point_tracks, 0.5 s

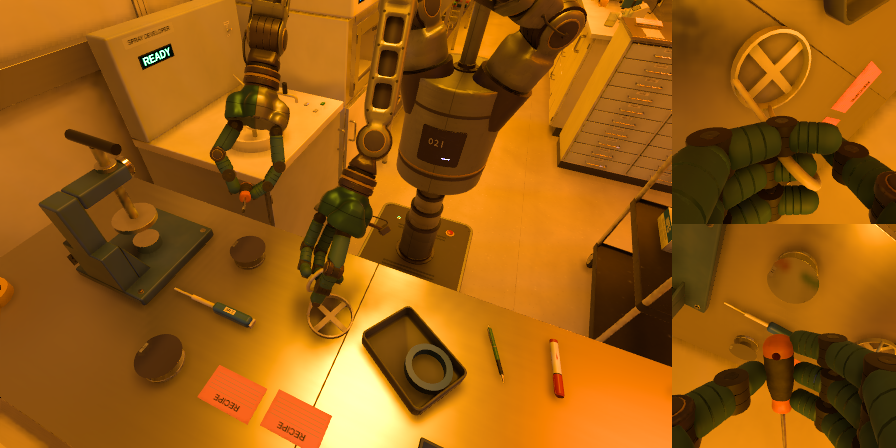R -217 -95 846, -17 97 17, 97 13 23, 27, tips 0 -33 231, 37 17 234, 0 22 234, -37 19 234. L -48 136 812, -38 91 15, 23 25 -94, 8, tips 0 55 239, 37 33 188, 0 18 202, -37 22 199. Camera 782, 2 -70 -71
0: (253.8, 135.9, 0.825)
1: (237.9, 183.4, 0.840)
2: (257.2, 186.3, 0.851)
3: (0.000, -0.033, 0.231)
4: (0.037, 0.017, 0.234)
5: (0.000, 0.022, 0.234)
6: (-0.037, 0.019, 0.234)
10: (334.1, 234.3, 0.794)
11: (315.9, 282.4, 0.799)
12: (313.8, 277.6, 0.825)
13: (0.000, 0.055, 0.239)
14: (0.037, 0.033, 0.188)
15: (0.000, 0.018, 0.202)
16: (-0.037, 0.022, 0.199)

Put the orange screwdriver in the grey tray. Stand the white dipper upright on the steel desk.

0: (253.8, 135.8, 0.825)
1: (241.0, 183.8, 0.842)
2: (254.2, 185.8, 0.849)
3: (0.000, -0.018, 0.226)
4: (0.037, 0.008, 0.230)
5: (0.000, 0.013, 0.231)
6: (-0.037, 0.009, 0.230)
10: (334.1, 234.3, 0.794)
11: (316.9, 284.5, 0.787)
12: (313.1, 275.6, 0.837)
13: (0.000, 0.092, 0.237)
14: (0.037, 0.033, 0.187)
15: (0.000, 0.028, 0.194)
16: (-0.037, 0.023, 0.200)
